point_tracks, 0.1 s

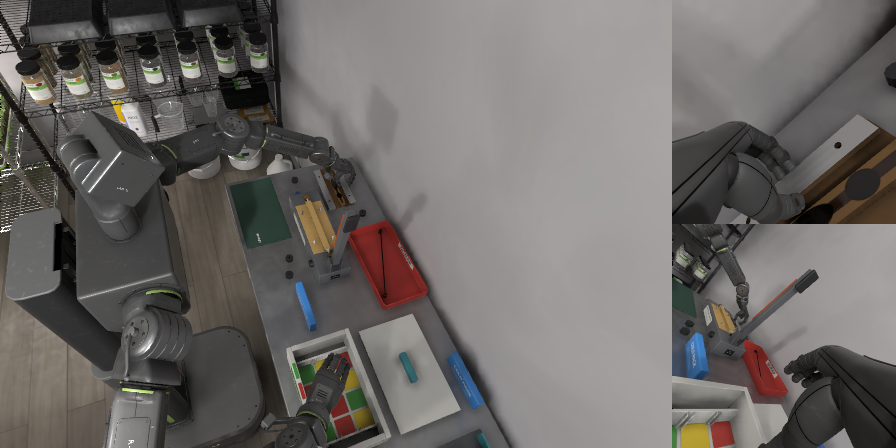R -23 343 912, 11 20 97, 37 -92 15, 81, tips 13 -11 103, 18 89 104, 3 89 105, -11 90 102, -24 88 86. L 30 -152 1503, -6 59 81, -94 25 -25, 20, tips 12 -22 104, 20 -55 105, 5 -55 105, -8 -34 49, -18 -34 44. Base. Camera 1978, 7 -59 -80
0: (316.4, 387.8, 0.795)
1: (316.2, 399.8, 0.905)
2: (333.1, 355.7, 0.920)
3: (0.013, -0.011, 0.103)
4: (0.018, 0.089, 0.104)
5: (0.003, 0.089, 0.105)
6: (-0.011, 0.090, 0.102)
7: (-0.024, 0.088, 0.086)
10: (345.7, 158.1, 1.407)
11: (338.1, 182.8, 1.499)
12: (348.2, 180.3, 1.508)
13: (0.012, -0.022, 0.104)
14: (0.020, -0.055, 0.105)
15: (0.005, -0.055, 0.105)
16: (-0.008, -0.034, 0.049)
17: (-0.018, -0.034, 0.044)
base: (0.000, 0.000, 0.000)

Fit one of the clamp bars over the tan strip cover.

0: (316.7, 387.5, 0.796)
1: (316.4, 399.6, 0.905)
2: (333.3, 355.5, 0.920)
3: (0.013, -0.010, 0.104)
7: (-0.023, 0.088, 0.086)
10: (345.7, 156.8, 1.401)
11: (340.1, 181.2, 1.495)
12: (346.5, 179.6, 1.501)
13: (0.014, -0.036, 0.101)
14: (0.019, -0.049, 0.104)
15: (0.005, -0.050, 0.103)
16: (-0.008, -0.034, 0.048)
